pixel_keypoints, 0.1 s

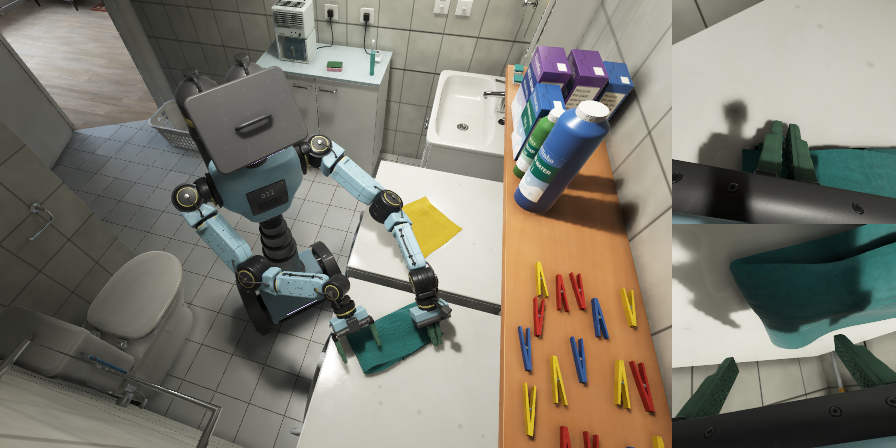R 77 387 1034, 37 93 8, 90 -37 24, 105. L 318 368 1063, 26 95 18, -95 29 -12, 6. Camera 1975, -3 -59 -81

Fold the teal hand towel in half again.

L592620501593675500608667501
